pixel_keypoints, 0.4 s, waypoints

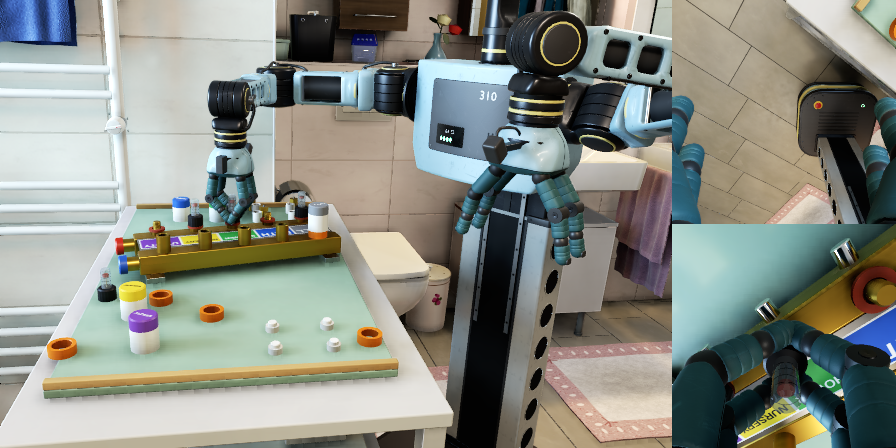R -203 -20 1158, -4 95 31, 97 11 -21, 0, tips 21 1 127, 19 6 131, -19 6 132, -19 -1 127. L 219 13 713, -4 95 31, -70 -25 67, 112, tips 19 66 131, 19 -66 131, -19 -66 131, -19 66 131. Base. Camera 432, 4 -95 -31

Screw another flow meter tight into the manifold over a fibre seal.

R395393500395481506397485494t497532471i500452440m500451438r500542449 L694367500 B500500500
